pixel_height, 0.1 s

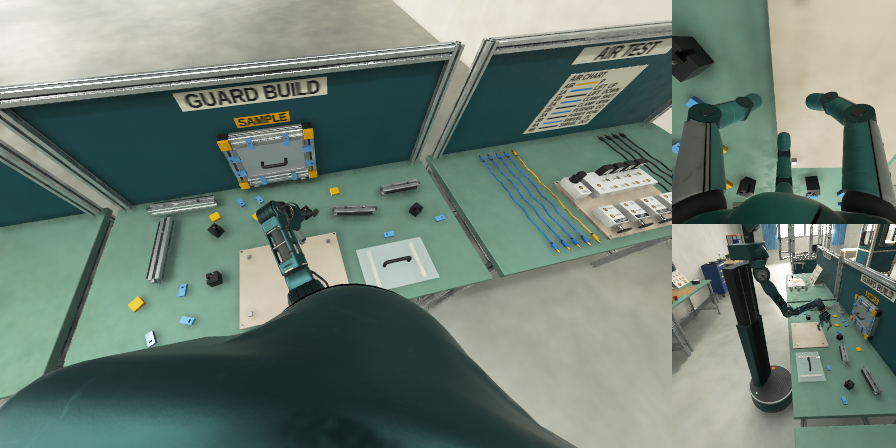R -159 754 427, 0 100 1, -32 1 -95, 60, tips 0 -38 153, 33 19 153, -33 19 153. Base. Camera 842, 0 85 53, 100 0 0

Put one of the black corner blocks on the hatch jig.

R294233086499500500501t500500499i500501500m500501500 B552500503
